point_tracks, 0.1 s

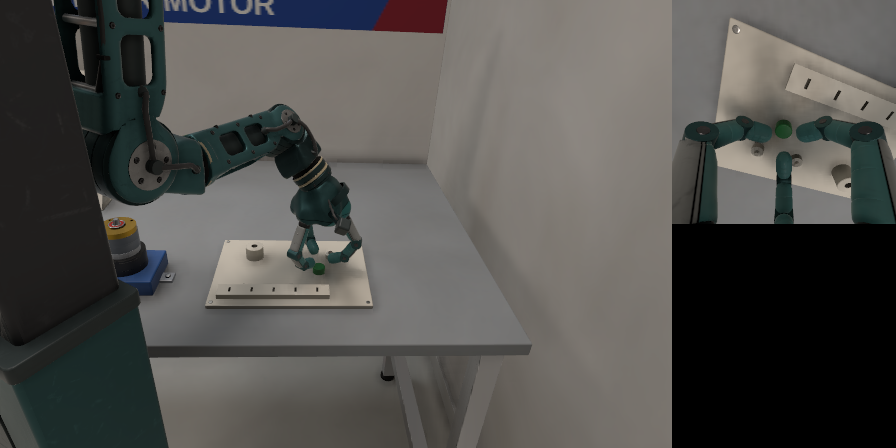R -30 66 805, -4 87 49, -99 -10 8, 31, tips 0 -24 136, 21 12 136, -21 12 136. Base. Camera 485, 4 -87 -49
0: (319.7, 199.4, 0.746)
1: (332.1, 261.7, 0.803)
2: (303.5, 258.6, 0.807)
3: (0.000, -0.024, 0.136)
4: (0.021, 0.012, 0.136)
5: (-0.021, 0.012, 0.136)
base: (0.000, 0.000, 0.000)

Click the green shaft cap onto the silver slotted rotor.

0: (319.7, 204.2, 0.751)
1: (332.2, 265.9, 0.808)
2: (303.5, 262.7, 0.812)
3: (0.000, -0.023, 0.136)
4: (0.020, 0.012, 0.136)
base: (0.000, 0.000, 0.001)
